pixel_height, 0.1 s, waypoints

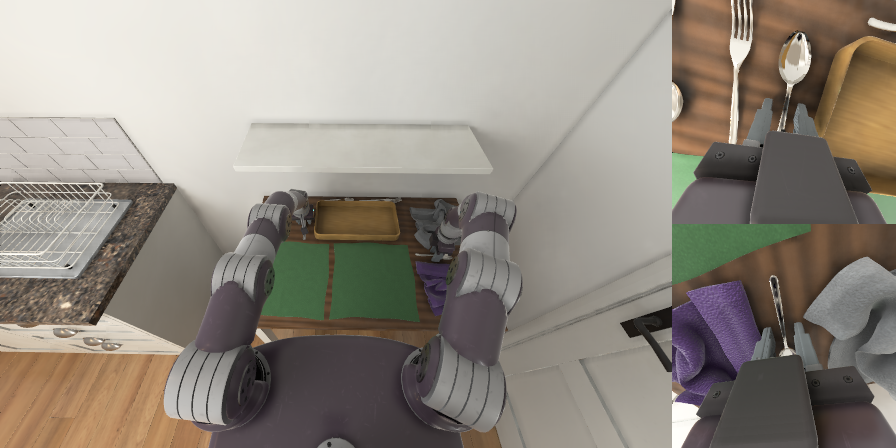R 387 828 491, 0 100 1, 11 -1 99, 30. L -137 824 658, -1 94 33, 100 0 3, 33. Base. Head 0 52. Camera 845, 0 79 61, 100 0 0

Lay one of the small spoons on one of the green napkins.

R434254013501500499501 L304220017500500501500 B500500500 E503499
